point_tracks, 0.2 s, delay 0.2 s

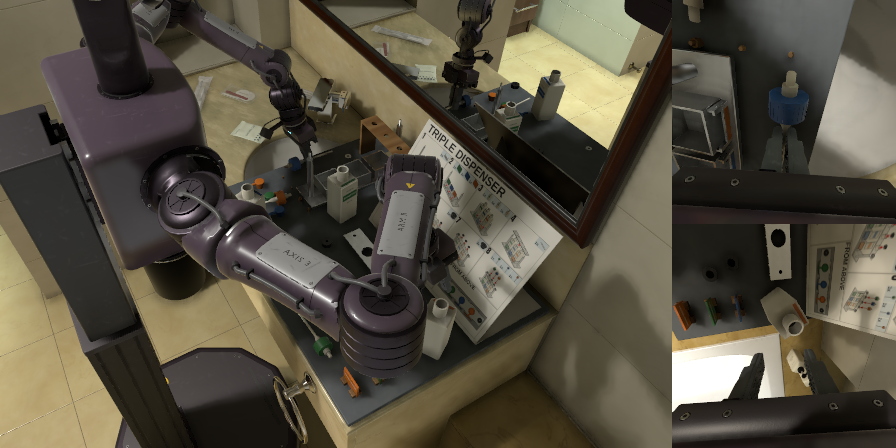R 177 126 1042, 29 68 67, 83 -53 18, 46. L -75 -180 1580, 25 69 68, -51 -51 70, 4. Base. Camera 1080, 1 -68 -73
0: (419.3, 249.4, 0.962)
1: (417.6, 302.6, 1.036)
2: (446.6, 282.5, 1.048)
10: (294.8, 122.5, 1.498)
11: (305.7, 155.9, 1.588)
12: (309.8, 159.5, 1.572)
base: (0.000, 0.000, 0.000)

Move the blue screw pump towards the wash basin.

0: (419.9, 249.9, 0.962)
1: (418.1, 302.9, 1.037)
2: (447.1, 282.8, 1.049)
10: (295.4, 125.7, 1.506)
11: (306.5, 158.9, 1.595)
12: (309.9, 162.1, 1.581)
